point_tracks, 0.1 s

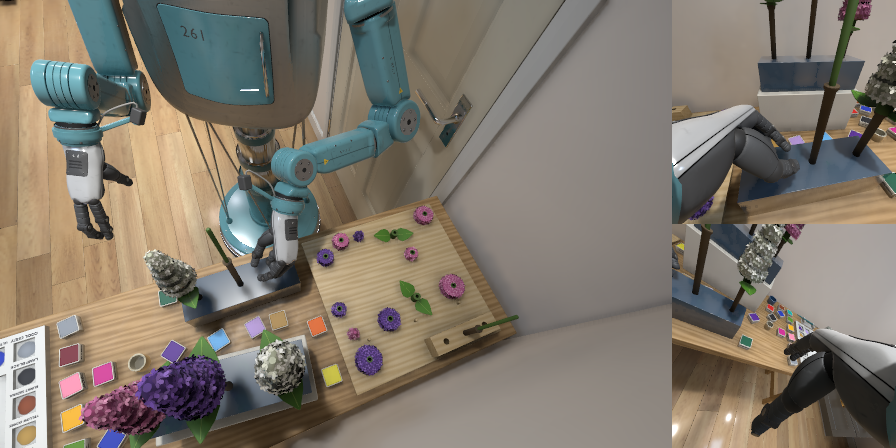R -425 -33 631, -10 44 89, -8 89 -45, 96, tips 15 -12 123, 21 106 124, 4 106 125. L -157 92 668, -63 59 50, -51 -81 31, 7, tips 15 -31 124, 15 -63 126, 7 -43 74. Base. Camera 761, 10 -44 -89
0: (77.7, 169.4, 0.524)
1: (126.3, 180.8, 0.657)
2: (103.6, 232.9, 0.605)
3: (0.015, -0.012, 0.123)
4: (0.021, 0.106, 0.124)
5: (0.004, 0.106, 0.125)
10: (291.1, 234.5, 0.607)
11: (255.3, 262.5, 0.672)
12: (261.0, 273.6, 0.664)
13: (0.015, -0.031, 0.124)
14: (0.015, -0.063, 0.126)
15: (0.007, -0.043, 0.074)
base: (0.000, 0.000, 0.000)

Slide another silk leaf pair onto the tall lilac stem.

10: (291.0, 234.5, 0.607)
11: (255.2, 262.4, 0.672)
12: (261.0, 273.7, 0.664)
13: (0.016, -0.031, 0.124)
base: (-0.006, -0.002, 0.000)
